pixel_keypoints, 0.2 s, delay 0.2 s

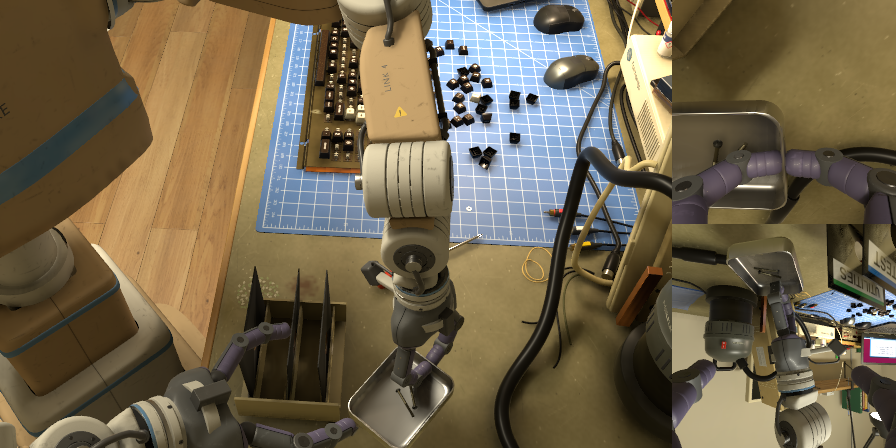R -27 153 698, 77 -15 61, -54 -67 51, 105, tips 0 -61 146, 0 61 147. L 113 175 855, 15 70 70, 68 -58 45, 0, tips 0 7 128, 0 -7 130. Camera 868, 0 -61 -79

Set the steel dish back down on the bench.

R364786500507808498439655502t500500500i500501500 L576674565588745560580763560t500488492i500522483
